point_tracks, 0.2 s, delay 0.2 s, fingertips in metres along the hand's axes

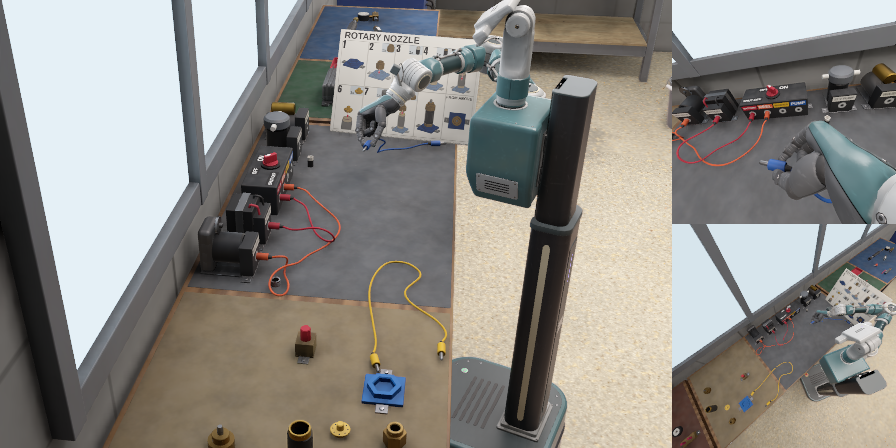R 87 -219 2261, -13 97 -21, -91 -3 41, 3, tips 16 34 124, 16 59 124, 6 45 62, -10 43 56, -22 42 51. Base. Camera 1128, 0 -86 -52
0: (372.7, 99.1, 2.286)
1: (371.4, 141.1, 2.257)
2: (363.4, 141.2, 2.266)
3 thumb: (0.016, 0.034, 0.124)
4 index: (0.016, 0.059, 0.124)
5 middle: (0.006, 0.045, 0.062)
6 ring: (-0.010, 0.043, 0.056)
7 little: (-0.022, 0.042, 0.051)
base: (0.000, 0.000, 0.000)

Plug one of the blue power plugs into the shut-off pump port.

0: (365.1, 112.2, 2.255)
1: (346.1, 151.9, 2.237)
2: (342.0, 150.8, 2.253)
3 thumb: (0.019, 0.051, 0.118)
4 index: (0.019, 0.043, 0.119)
5 middle: (0.006, 0.046, 0.062)
6 ring: (-0.010, 0.043, 0.055)
7 little: (-0.021, 0.042, 0.051)
